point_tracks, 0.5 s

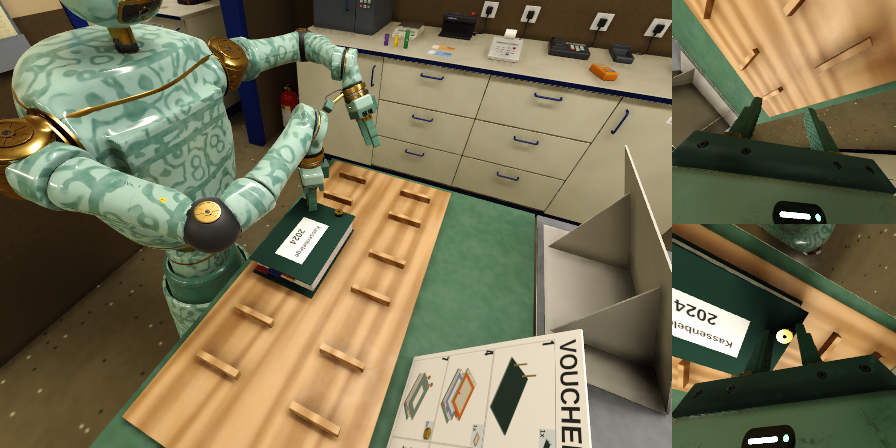R -65 -60 797, -2 70 71, -23 -70 68, 33. L 101 -232 865, 38 86 35, -18 -30 94, 59. Base. Camera 609, 2 -70 -72
0: (308.0, 160.7, 0.711)
1: (311.9, 206.6, 0.779)
2: (308.3, 193.5, 0.815)
10: (355.6, 98.0, 0.824)
11: (367.1, 139.9, 0.903)
12: (375.3, 141.3, 0.828)
base: (0.000, 0.000, 0.000)

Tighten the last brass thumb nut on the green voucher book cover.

0: (307.8, 160.4, 0.711)
1: (319.9, 201.3, 0.793)
2: (300.3, 198.0, 0.800)
10: (355.6, 97.9, 0.824)
11: (367.1, 139.9, 0.903)
12: (375.3, 141.2, 0.828)
